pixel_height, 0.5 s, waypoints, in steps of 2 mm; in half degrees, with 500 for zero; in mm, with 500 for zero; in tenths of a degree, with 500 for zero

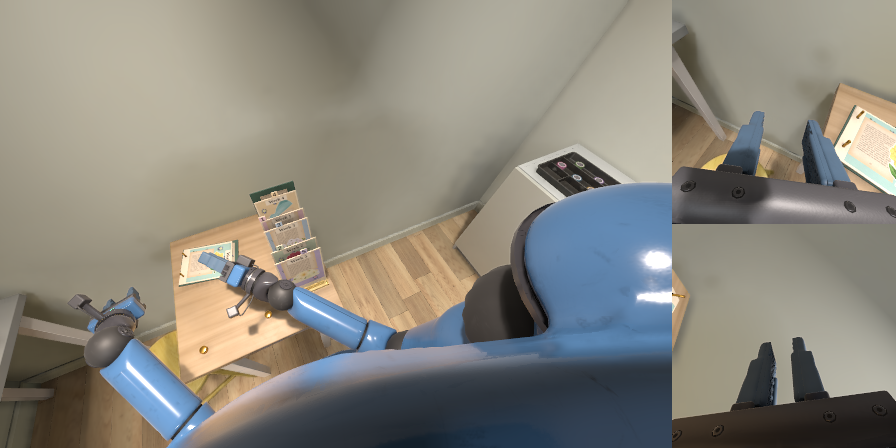R -335 598 290, -91 -11 40, -6 -92 -39, 20. L -580 681 210, -57 56 60, 75 5 66, 42. Base. Camera 1620, 0 83 56, 100 0 0

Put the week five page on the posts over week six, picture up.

R203257554554472510500 L122298469 B500500500
